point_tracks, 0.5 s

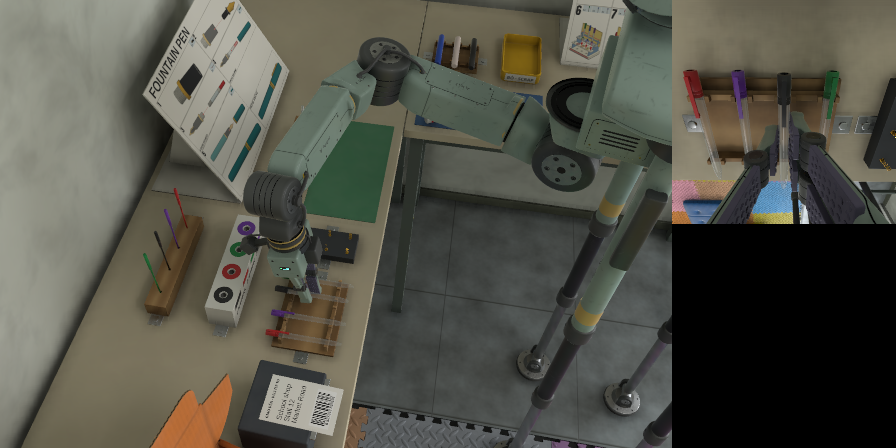R -52 117 1236, 17 65 74, 19 -76 62, 8. Camera 1865, 0 -63 -78
0: (290.3, 247.1, 1.147)
1: (303.4, 296.2, 1.227)
2: (306.8, 283.1, 1.245)

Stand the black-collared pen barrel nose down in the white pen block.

0: (298.6, 233.9, 1.098)
1: (289.0, 280.6, 1.186)
2: (291.7, 270.9, 1.199)
